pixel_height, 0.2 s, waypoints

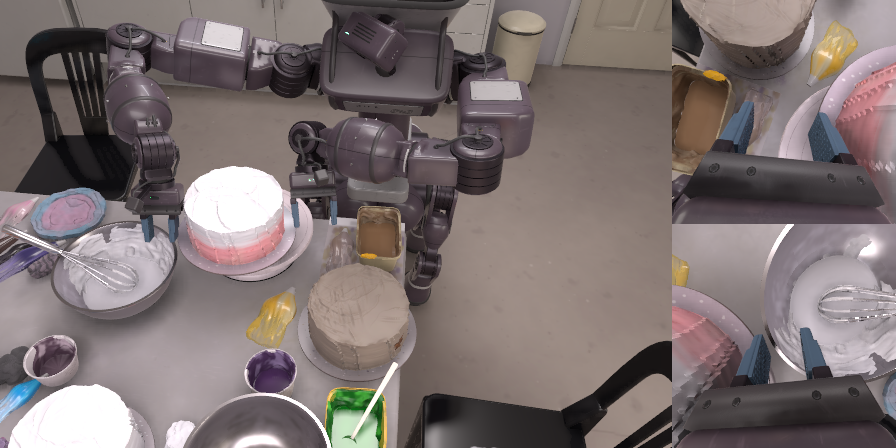R -358 844 833, -1 91 -42, -100 -3 -2, 39. L -41 847 881, 7 80 -60, -100 3 -7, 68. Camera 976, 0 70 72, 100 0 0

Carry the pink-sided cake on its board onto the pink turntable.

R168228132500499497503 L314214130499500504503
